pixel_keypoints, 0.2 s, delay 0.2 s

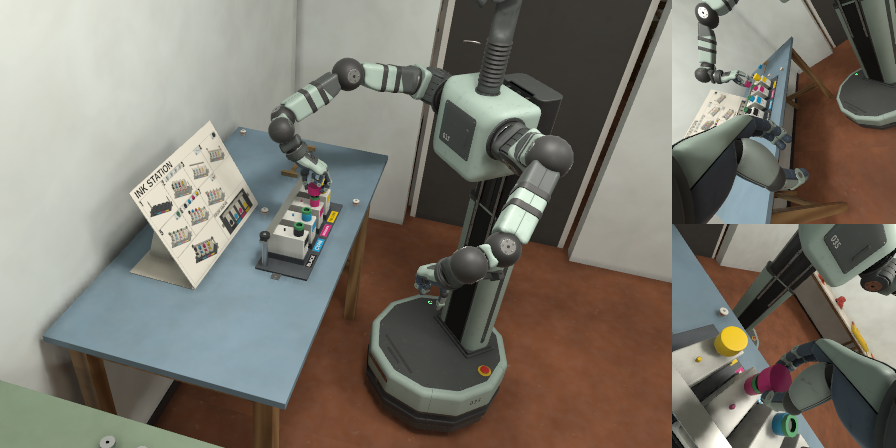R -60 -106 1635, -7 80 60, 99 11 -4, 31, tips 13 17 104, 19 61 105, 5 61 105, -9 36 47. L 208 161 1245, -7 80 59, 41 56 -72, 39, tips 13 -14 105, 20 -65 105, 5 -65 105, -8 -34 56. Base. Camera 1864, 7 -80 -59

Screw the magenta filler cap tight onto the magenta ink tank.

R480389500471442500484445500t501519495i499491498m500492498r500499500 L603545500600619502588596498t500500500i500500500m500500500r500500500 B500500500
